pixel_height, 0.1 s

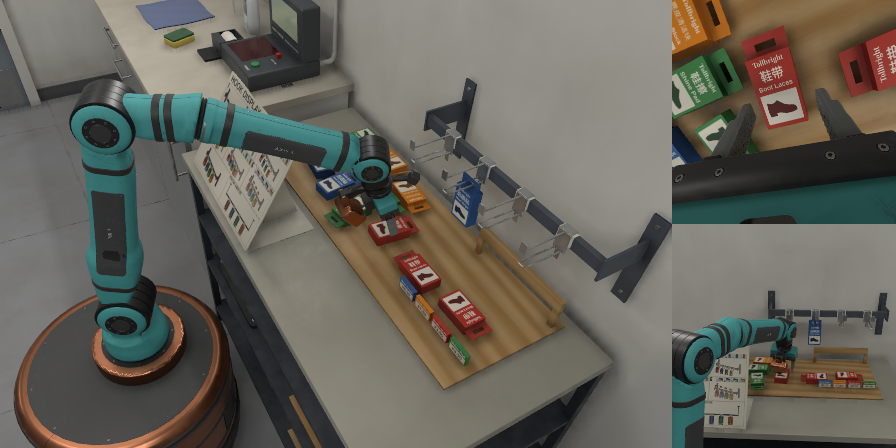R 154 957 1029, 26 95 16, 31 7 -95, 69. Base. Camera 1031, 2 69 73, 100 -3 0

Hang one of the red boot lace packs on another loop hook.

R385216073492492500500 B500500500
